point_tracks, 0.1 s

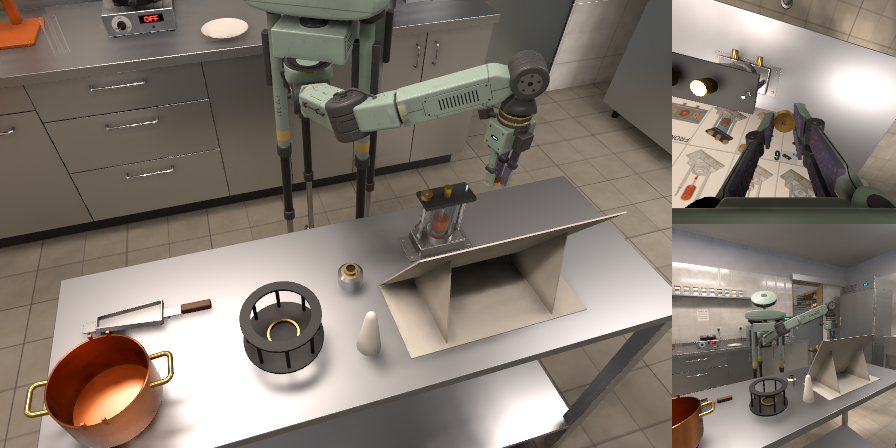R 355 -104 1050, 0 70 71, 86 -36 35, 24. Base. Camera 886, 0 -70 -72
0: (508.9, 130.7, 0.964)
1: (487.4, 179.4, 1.042)
2: (502.1, 173.0, 1.057)
base: (0.000, 0.000, 0.000)

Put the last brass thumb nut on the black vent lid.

0: (496.3, 127.4, 0.949)
1: (477.8, 177.1, 1.027)
2: (487.7, 170.1, 1.043)
